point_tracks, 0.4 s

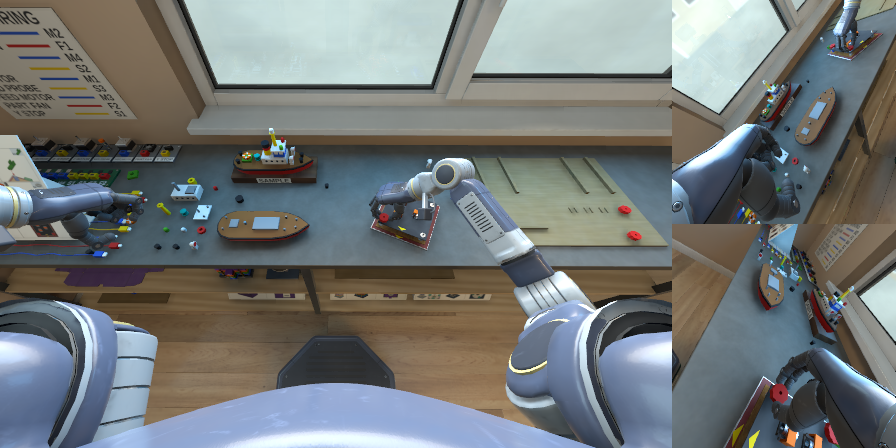R 147 -24 701, 1 54 84, -92 -33 22, 23, tips 14 29 124, 24 67 125, 6 67 125, -10 40 60, -21 40 54. L -420 11 467, 1 54 84, -48 74 -47, 21, tips 17 -22 107, 17 -72 108, 6 -43 74, -10 -40 66, -21 -39 60. Base. Head 0 57. Camera 632, 0 -54 -84
0: (391.8, 188.5, 0.600)
1: (391.0, 217.5, 0.696)
2: (377.1, 212.8, 0.706)
3: (0.014, 0.029, 0.124)
4: (0.024, 0.067, 0.125)
5: (0.006, 0.067, 0.125)
6: (-0.010, 0.040, 0.060)
7: (-0.021, 0.040, 0.054)
10: (66.2, 189.0, 0.365)
11: (115.4, 236.5, 0.457)
12: (133.8, 221.3, 0.476)
13: (0.017, -0.022, 0.107)
14: (0.017, -0.072, 0.108)
15: (0.006, -0.043, 0.074)
16: (-0.010, -0.040, 0.066)
17: (-0.021, -0.039, 0.060)
base: (0.000, 0.000, 0.000)
head: (0.000, 1.000)

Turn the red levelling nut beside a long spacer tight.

0: (392.2, 188.6, 0.599)
1: (385.6, 219.0, 0.693)
2: (382.2, 211.3, 0.708)
3: (0.017, 0.038, 0.122)
4: (0.023, 0.062, 0.124)
5: (0.006, 0.061, 0.124)
6: (-0.010, 0.041, 0.057)
7: (-0.021, 0.041, 0.051)
10: (66.5, 189.0, 0.366)
11: (115.6, 236.5, 0.457)
12: (134.0, 221.2, 0.476)
15: (0.006, -0.043, 0.075)
16: (-0.010, -0.041, 0.067)
17: (-0.021, -0.038, 0.059)
